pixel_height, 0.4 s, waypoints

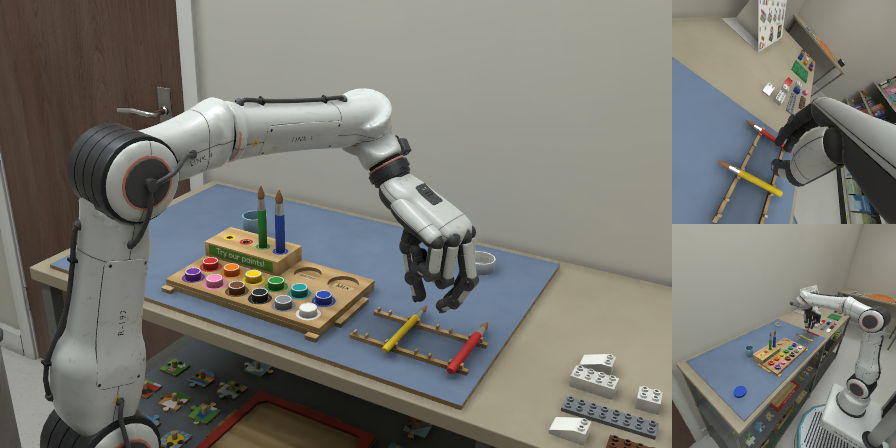R 156 576 1030, -4 99 -9, 84 -1 -54, 24, tips 21 44 177, 34 89 178, 9 90 178, -14 57 94, -31 55 84. Base. Camera 677, 0 41 91, 100 -1 0

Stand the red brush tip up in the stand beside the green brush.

R471323063493496507501t500500500i500500500m500500500r500500500l501500500
